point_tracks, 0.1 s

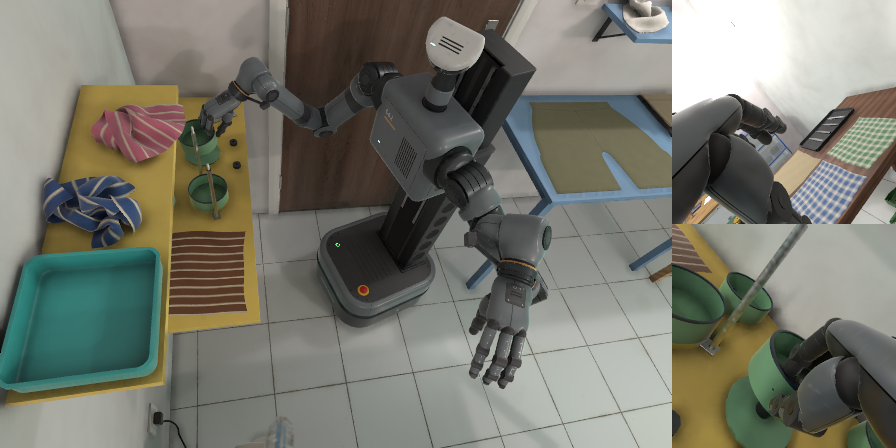R -368 -278 1261, -32 60 74, -79 25 -55, 0, tips 17 41 122, 25 59 124, 6 53 124, -13 57 121. L 250 221 724, -28 86 42, 20 -38 90, 96, tips 17 13 122, 29 -106 123, 6 -107 125, -18 -107 121. Base. Camera 1026, 14 -56 -82
0: (219.4, 100.5, 1.173)
1: (218.1, 132.0, 1.266)
2: (211.9, 132.9, 1.255)
3: (0.017, 0.041, 0.122)
4: (0.025, 0.059, 0.124)
5: (0.006, 0.053, 0.124)
6: (-0.013, 0.057, 0.121)
10: (508.3, 294.8, 0.673)
11: (473.7, 328.3, 0.776)
12: (481.3, 371.8, 0.672)
13: (0.017, 0.013, 0.122)
14: (0.029, -0.106, 0.123)
15: (0.006, -0.107, 0.125)
16: (-0.018, -0.107, 0.121)
base: (0.000, 0.000, 0.000)

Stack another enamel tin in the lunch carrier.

0: (230.4, 103.1, 1.170)
1: (228.7, 134.5, 1.264)
2: (222.4, 135.3, 1.253)
3: (0.020, 0.065, 0.111)
4: (0.024, 0.045, 0.118)
5: (0.006, 0.045, 0.119)
6: (-0.014, 0.052, 0.119)
10: (508.5, 294.9, 0.673)
11: (473.8, 328.4, 0.776)
12: (481.5, 371.9, 0.672)
